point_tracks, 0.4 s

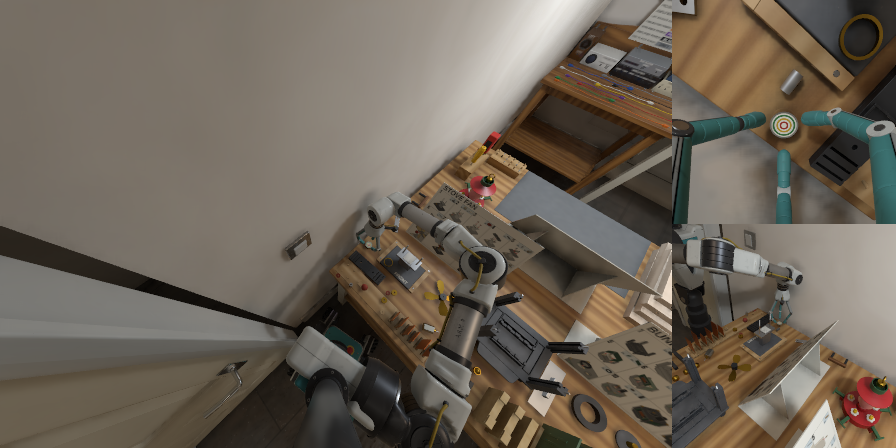R 159 90 1063, 0 47 88, -61 70 -37, 44, tips 0 -29 199, 24 14 200, -25 14 200. Base. Camera 1024, 0 -47 -88
0: (372.2, 230.8, 0.957)
1: (372.2, 237.0, 1.075)
2: (364.7, 246.9, 1.051)
3: (0.000, -0.029, 0.199)
4: (0.024, 0.014, 0.200)
5: (-0.025, 0.014, 0.200)
base: (0.000, 0.000, 0.000)

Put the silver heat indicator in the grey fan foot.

0: (371.7, 233.2, 0.977)
1: (371.6, 239.0, 1.095)
2: (364.3, 248.8, 1.071)
4: (0.025, 0.014, 0.200)
